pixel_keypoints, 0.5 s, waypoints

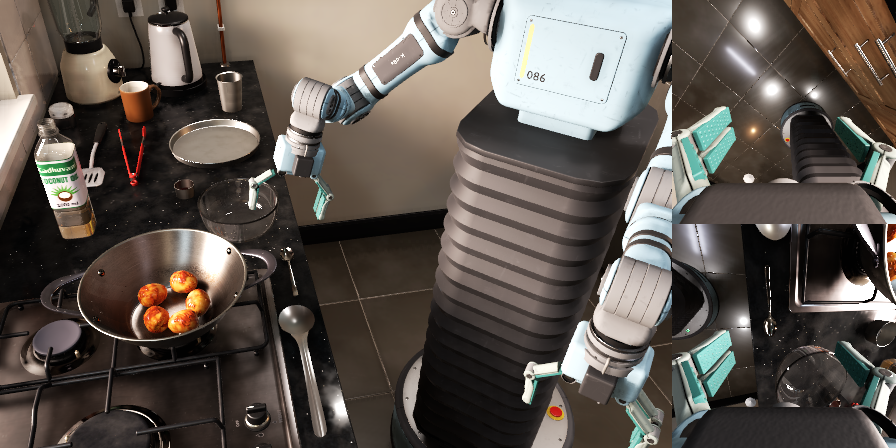R -97 -25 1133, -25 84 48, -94 -9 -33, 120. L 311 254 750, -1 80 61, -84 -34 42, 120. Camera 793, 1 -80 -61

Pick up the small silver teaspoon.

R472404483489498479419483474 L767703500687756500798835500
